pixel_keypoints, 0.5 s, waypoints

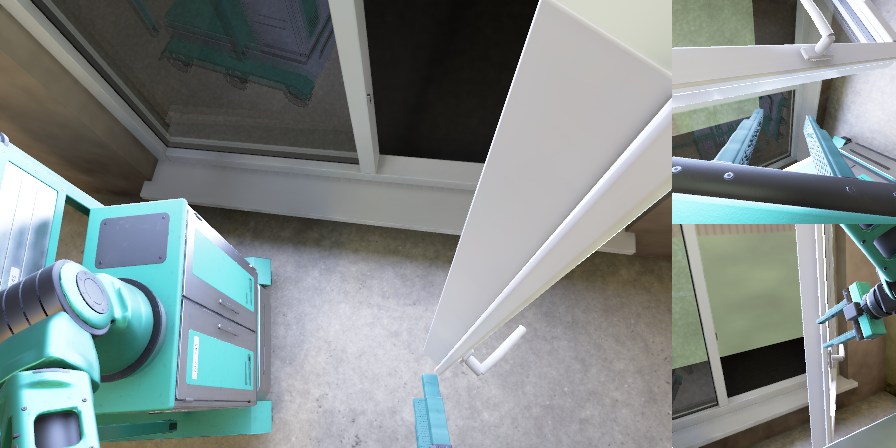R 148 281 776, 2 -62 79, -9 78 62, 60. Camera 1592, -14 -35 -93

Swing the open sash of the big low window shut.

R675851557651731561657772550
